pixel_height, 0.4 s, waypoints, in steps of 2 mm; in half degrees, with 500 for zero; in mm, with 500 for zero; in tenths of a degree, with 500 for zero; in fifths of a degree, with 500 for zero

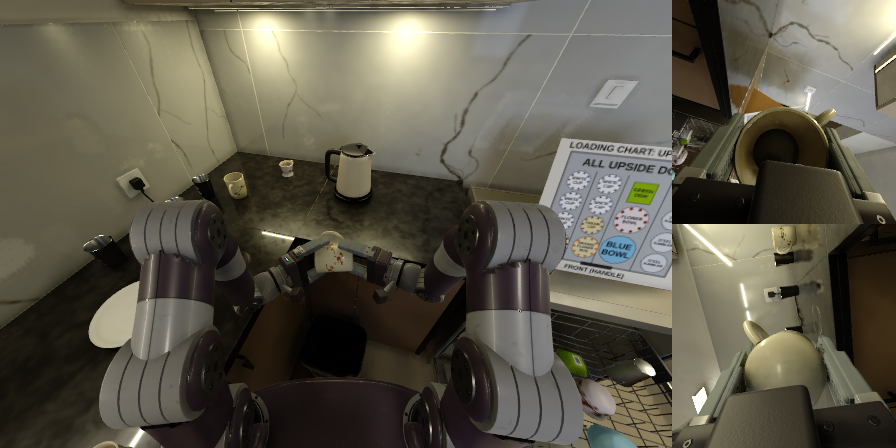R 24 479 388, -88 9 47, 9 100 -1, 74. L -29 486 397, 81 1 59, -9 -98 15, 82. Base. Head 0 43. Camera 1467, 0 68 73, 100 0 0

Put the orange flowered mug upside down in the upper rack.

R344254494500500499490 L324253490500499500512 B500500500
